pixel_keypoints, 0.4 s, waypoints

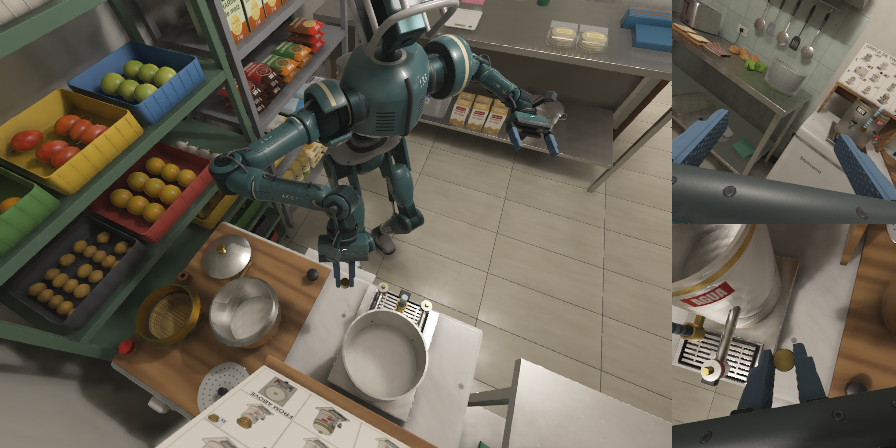R 21 138 722, 5 88 47, -100 4 3, 21. L 586 -220 875, -3 88 -47, -98 -12 -16, 110. Base. Camera 863, -6 -53 -84

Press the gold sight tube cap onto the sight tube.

R545506369553576383543579379 L687343500 B500500500
